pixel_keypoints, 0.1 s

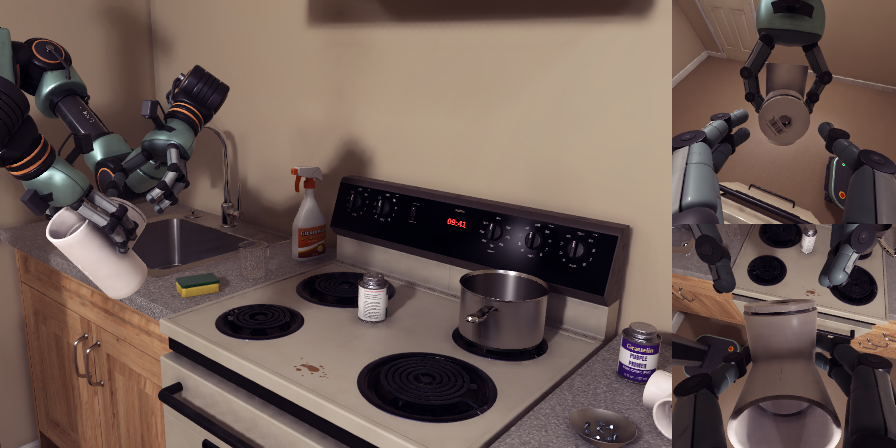R -331 18 914, 32 63 71, 89 6 -46, 63, tips 0 -41 145, 12 39 146, -12 39 146. L -302 -40 962, -33 78 -53, -90 -7 44, 77, tips 0 47 146, 12 -47 147, -12 -47 147. Camera 584, 1 -96 -26

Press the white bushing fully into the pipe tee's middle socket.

R215431500251514496286518504t500535490i500471493m500471493 L336374501279456497320461504t500491491i500510491m500509491
